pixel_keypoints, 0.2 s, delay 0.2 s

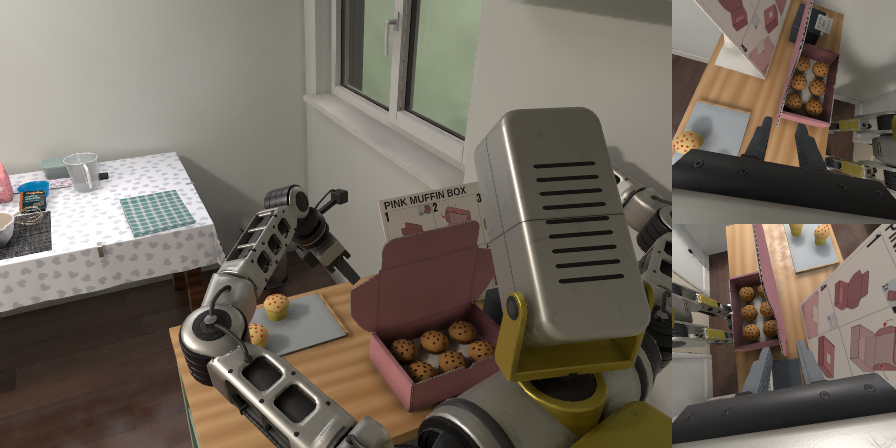R 369 -2 1173, -52 83 20, -43 -46 78, 34. L 23 92 1027, 51 60 62, 45 43 -78, 33. Base. Camera 1711, 0 -88 -48

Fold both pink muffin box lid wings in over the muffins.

R700432501676509499660492500 L477514506516579503504558503 B500500500
